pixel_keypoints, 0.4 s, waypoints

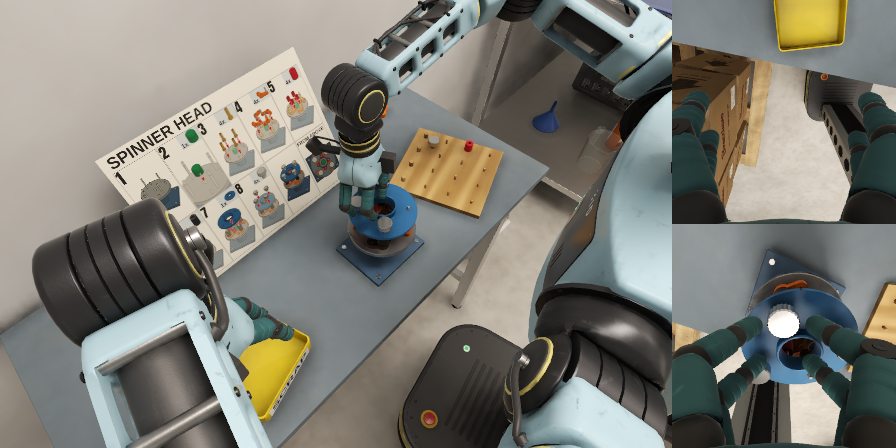R 54 -39 721, 13 58 80, 37 -78 51, 33, tips 18 -24 131, 19 25 131, -19 24 131, -19 -24 131. L -107 151 416, 5 56 82, 57 -69 44, 112, tips 19 66 131, 19 -66 131, -19 -66 131, -19 66 131. Base. Camera 739, -5 -56 -82

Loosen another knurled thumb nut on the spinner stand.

R524393503525482505534451501t500500500i500499500m500500500r500500500 L354660500435644500346811500 B500500500
